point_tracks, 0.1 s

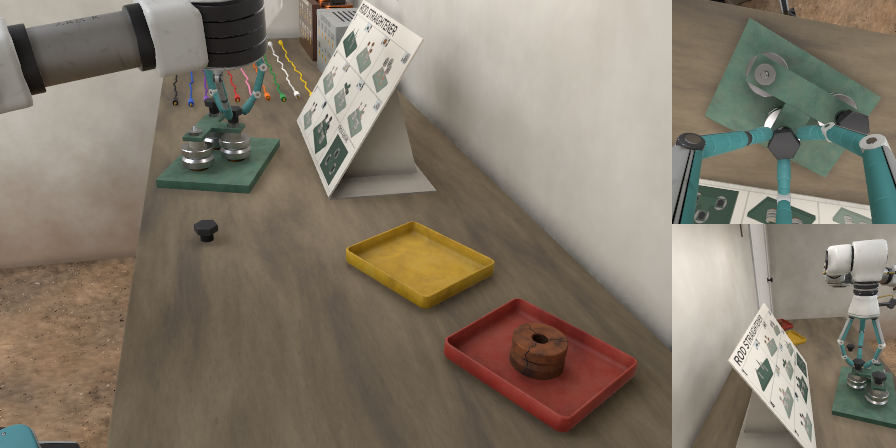R -191 -211 1173, -1 89 46, 16 -45 88, 30, tips 0 -21 200, 19 11 199, -19 11 199. Base. Camera 465, 0 -89 -46
0: (226.4, 42.0, 1.117)
1: (227.0, 112.6, 1.151)
2: (235.2, 104.5, 1.195)
3: (0.000, -0.021, 0.200)
4: (0.019, 0.011, 0.199)
5: (-0.019, 0.011, 0.199)
base: (0.000, 0.000, 0.000)

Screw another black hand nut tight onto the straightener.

0: (226.6, 42.1, 1.118)
1: (225.3, 110.8, 1.160)
2: (237.3, 106.2, 1.186)
3: (0.000, -0.016, 0.198)
4: (0.013, 0.007, 0.197)
5: (-0.011, 0.007, 0.197)
